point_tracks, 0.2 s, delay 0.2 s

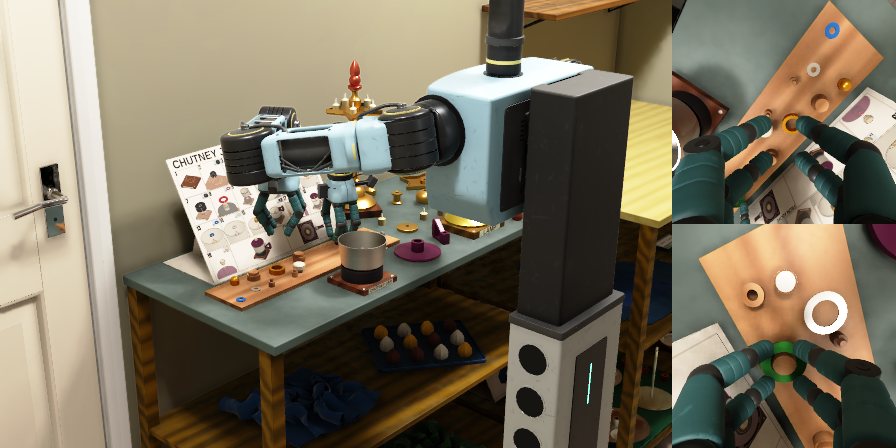R 11 20 2299, 1 93 36, 41 33 -85, 15, tips 19 -16 130, 19 15 131, -19 16 131, -19 -16 131. L -116 4 2083, 1 93 37, -99 -3 10, 20, tips 19 18 131, 19 -18 131, -19 -18 131, -19 18 131. Base. Camera 887, -1 -93 -36
0: (339.0, 181.9, 2.255)
1: (336.5, 229.1, 2.314)
2: (342.8, 234.1, 2.284)
3: (0.019, -0.016, 0.130)
4: (0.019, 0.015, 0.131)
5: (-0.019, 0.016, 0.131)
6: (-0.019, -0.016, 0.131)
10: (277.7, 170.1, 2.039)
11: (269.8, 224.8, 2.085)
12: (288.7, 225.4, 2.081)
13: (0.019, 0.018, 0.131)
14: (0.019, -0.018, 0.131)
15: (-0.019, -0.018, 0.131)
16: (-0.019, 0.018, 0.131)
base: (0.000, 0.000, 0.000)

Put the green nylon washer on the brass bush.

0: (339.0, 180.5, 2.254)
1: (337.8, 228.8, 2.306)
2: (341.4, 231.7, 2.289)
3: (0.019, -0.010, 0.129)
4: (0.019, 0.005, 0.127)
5: (-0.019, 0.007, 0.128)
6: (-0.019, -0.007, 0.128)
10: (277.7, 170.1, 2.039)
11: (269.7, 224.8, 2.085)
12: (288.7, 225.4, 2.081)
